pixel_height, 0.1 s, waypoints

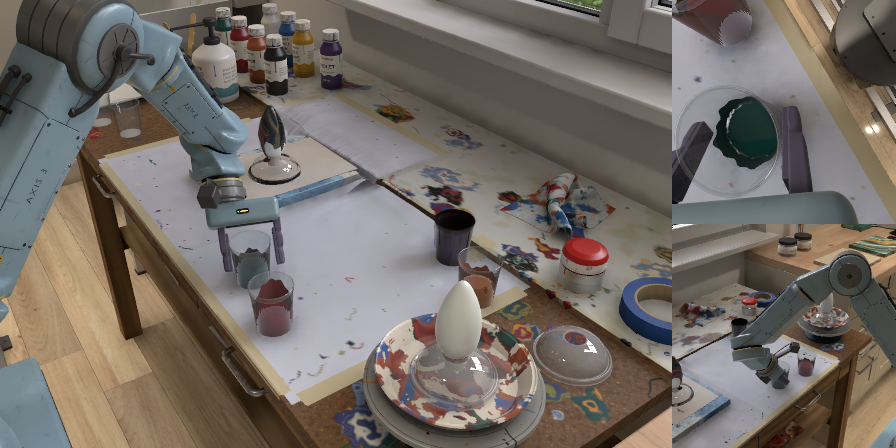R -162 566 790, 14 77 -62, -98 0 -22, 64. Base. Camera 604, -1 54 84, 100 2 0

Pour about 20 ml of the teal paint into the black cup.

R231261038500500500500 B500501500
